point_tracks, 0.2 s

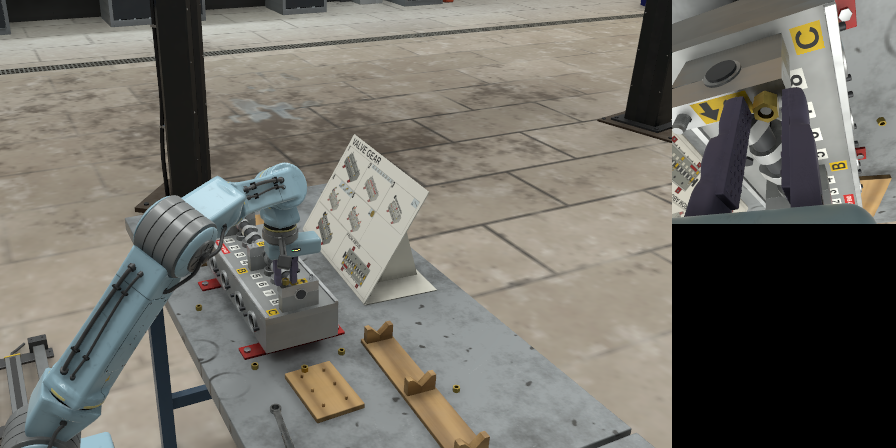R -109 107 1473, -2 90 43, -93 13 -33, 20. Base. Camera 922, 1 -90 -43
0: (279.2, 222.5, 1.422)
1: (289.4, 275.8, 1.479)
2: (269.9, 279.0, 1.466)
base: (0.000, 0.000, 0.000)

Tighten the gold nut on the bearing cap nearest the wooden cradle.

0: (280.8, 223.6, 1.417)
1: (288.5, 274.9, 1.482)
2: (273.6, 282.1, 1.456)
